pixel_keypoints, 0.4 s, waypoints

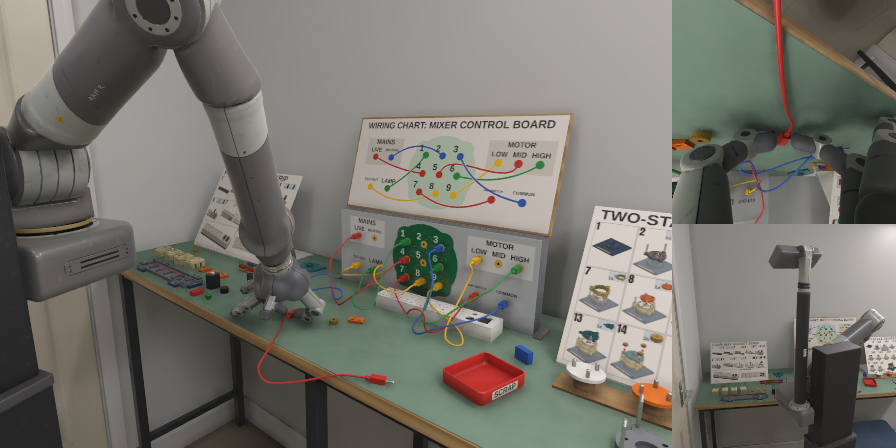R -99 200 976, 8 69 72, -96 -15 25, 16, tips 0 -20 158, 30 122 160, 0 18 160, -30 124 157. Base. Camera 416, -1 -98 -22

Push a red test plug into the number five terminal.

R438583501459636495445629501t500500500i500504496m500500500r500500500 B500500500
